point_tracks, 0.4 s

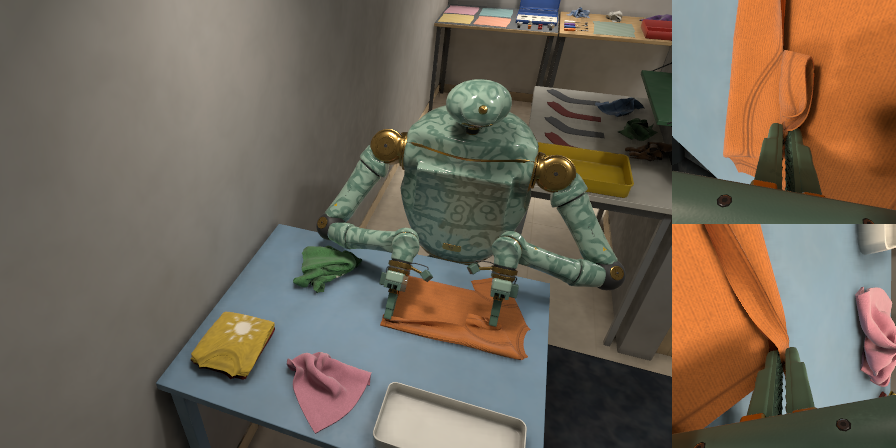R 149 257 1398, -24 97 -9, -27 -16 -95, 5. L 436 269 1369, -19 98 7, 30 -1 95, 5. Base. Camera 1072, -2 -80 -60
0: (397.4, 272.5, 1.409)
1: (388.3, 313.7, 1.410)
2: (386.8, 313.8, 1.386)
10: (501.4, 278.0, 1.361)
11: (492.4, 319.2, 1.381)
12: (492.4, 321.0, 1.357)
base: (0.000, 0.000, 0.000)

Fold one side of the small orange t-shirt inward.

0: (397.1, 272.6, 1.403)
1: (388.4, 314.0, 1.413)
2: (385.8, 314.2, 1.372)
10: (501.2, 278.8, 1.354)
11: (492.1, 319.6, 1.383)
12: (492.2, 322.7, 1.342)
